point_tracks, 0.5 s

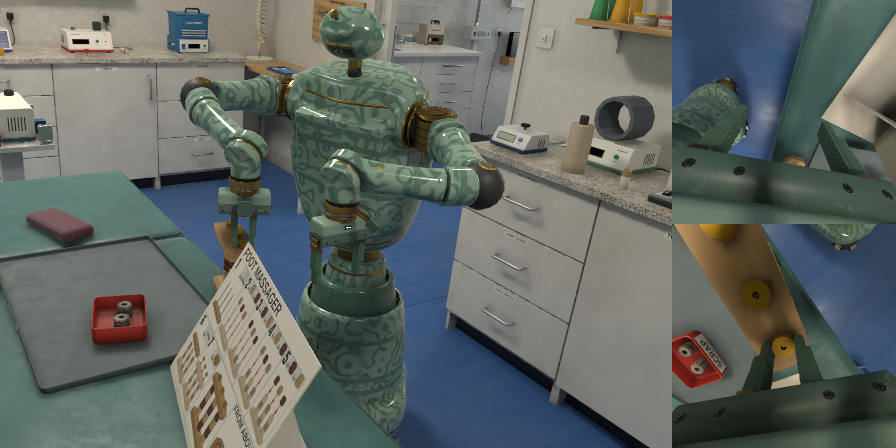R -208 40 1435, -9 93 37, 99 2 17, 25. L 1 98 1286, -7 93 37, -82 15 -55, 88. Base. Camera 1463, 8 -92 -37
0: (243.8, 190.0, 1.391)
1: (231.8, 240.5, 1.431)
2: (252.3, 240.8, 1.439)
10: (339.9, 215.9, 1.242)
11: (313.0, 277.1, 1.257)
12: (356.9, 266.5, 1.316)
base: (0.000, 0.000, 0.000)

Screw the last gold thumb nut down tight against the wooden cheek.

0: (243.9, 189.9, 1.392)
1: (233.9, 239.5, 1.437)
2: (250.0, 241.2, 1.436)
10: (339.9, 215.6, 1.243)
11: (313.0, 276.7, 1.257)
12: (356.9, 266.2, 1.316)
